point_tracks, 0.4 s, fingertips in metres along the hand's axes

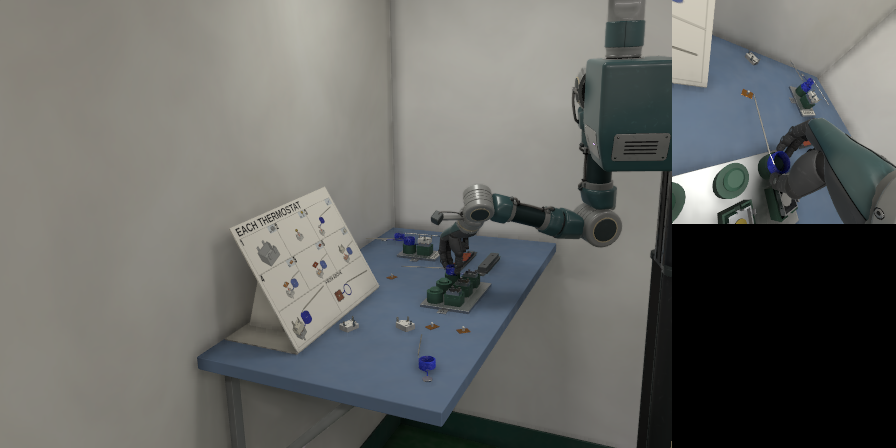R 305 111 1747, 6 95 29, -32 -26 91, 31, tips 15 24 125, 24 69 125, 6 69 125, -10 41 58, -22 41 53. Base. Camera 642, -5 -96 -27
0: (451.3, 221.8, 1.712)
1: (456.4, 268.7, 1.724)
2: (447.2, 262.5, 1.770)
3 thumb: (0.015, 0.024, 0.125)
4 index: (0.024, 0.069, 0.125)
5 middle: (0.006, 0.069, 0.125)
6 ring: (-0.010, 0.041, 0.058)
7 little: (-0.022, 0.041, 0.053)
base: (0.000, 0.000, 0.000)

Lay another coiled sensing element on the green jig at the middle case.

0: (447.9, 207.6, 1.724)
1: (454.6, 255.1, 1.731)
2: (442.4, 247.5, 1.790)
3 thumb: (0.015, 0.016, 0.125)
4 index: (0.024, 0.078, 0.125)
5 middle: (0.006, 0.077, 0.125)
6 ring: (-0.010, 0.041, 0.060)
7 little: (-0.022, 0.040, 0.057)
